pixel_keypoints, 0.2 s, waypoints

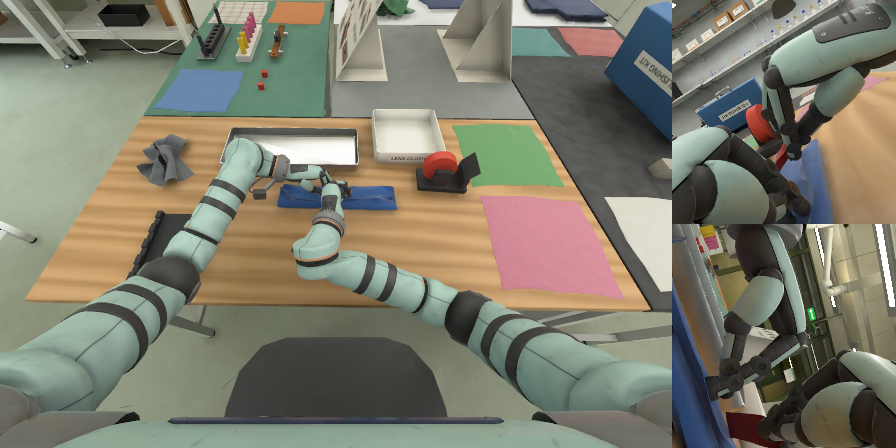R 19 -68 588, 43 -17 89, -13 -98 -12, 0, tips 12 42 104, 19 39 104, 2 39 106. L -22 -67 620, 50 62 60, -86 43 27, 0, tips 11 -48 100, 18 -37 103, 2 -38 105. Base. Head 0 52. Camera 1348, 0 -51 -86

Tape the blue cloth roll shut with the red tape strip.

R483464504t503517492i497489494m502492496 L462402501t504488493i498512494m502507496 B500500500
